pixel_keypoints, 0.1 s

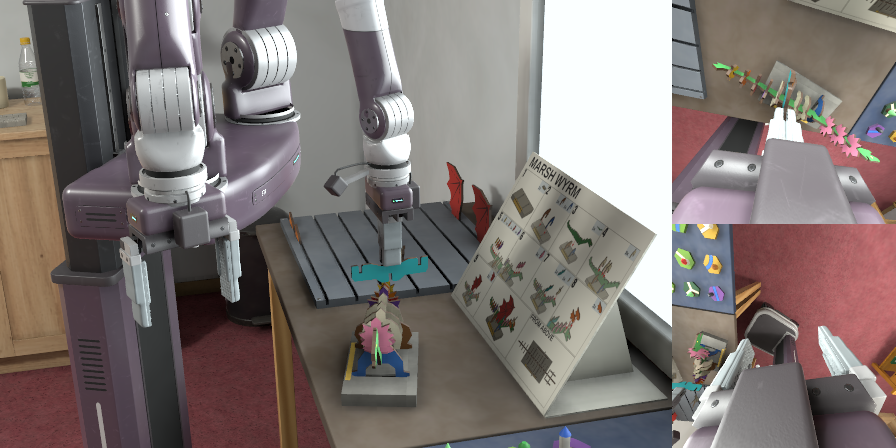R -164 84 1025, 4 94 35, -85 22 -49, 94. L 84 50 1450, 5 93 35, 23 34 -91, 4. Base. Camera 719, -4 -94 -35

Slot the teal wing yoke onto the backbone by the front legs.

R340458500 L545451476548567477547560474 B500500500
